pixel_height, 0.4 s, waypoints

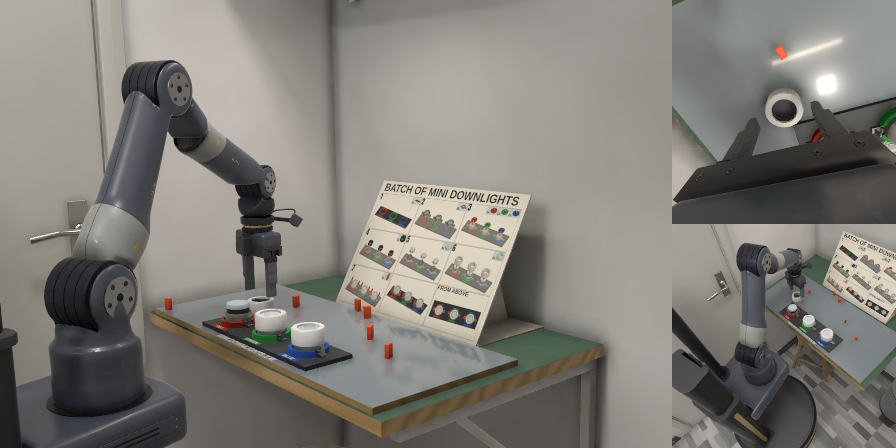R -170 388 1610, 0 100 0, 60 0 -80, 75. Base. Camera 453, 0 16 99, 100 3 0

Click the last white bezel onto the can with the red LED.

R260299038500500500500 B500500500
